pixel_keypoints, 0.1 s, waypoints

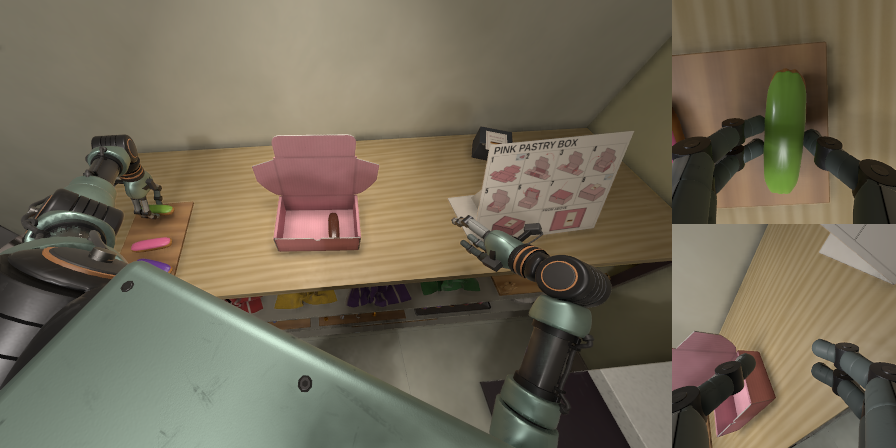R 308 20 611, -25 -30 92, 61 69 39, 49, tips 0 -34 146, 12 32 146, -12 32 146. L -586 -51 825, -15 58 80, 2 -81 59, 31, tips 0 24 145, 12 -23 147, -12 -24 147. Base. Camera 696, 0 -56 -83

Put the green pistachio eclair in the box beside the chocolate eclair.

R670540498620495497633527501t500500500i500500500m500500500 L289416438312453441307466450t500494498i500505499m500504499 B500501500
